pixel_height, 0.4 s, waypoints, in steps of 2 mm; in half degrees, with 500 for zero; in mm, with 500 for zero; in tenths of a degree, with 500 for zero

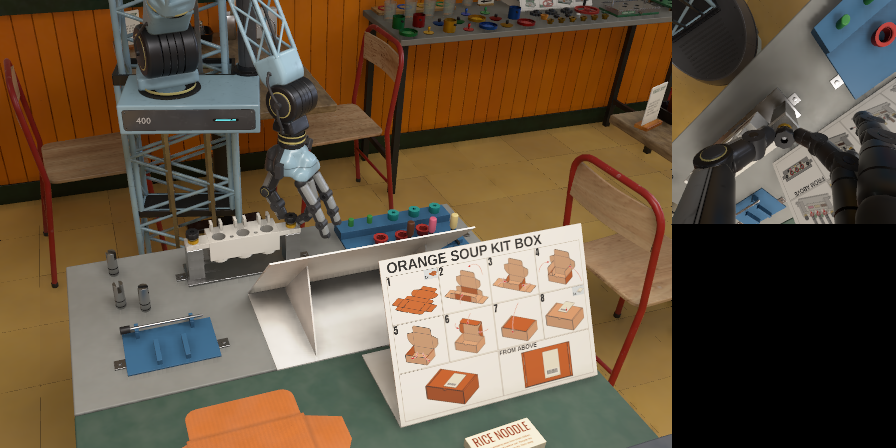R -73 858 1339, -1 100 -1, 91 0 -41, 23, tips 0 -24 175, 30 99 175, 0 22 178, -30 99 175. Base. Camera 1786, 2 55 83, 100 -3 0

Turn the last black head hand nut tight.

R289213464499596499485t500512496i500500499m500476490r500498500 B500500500
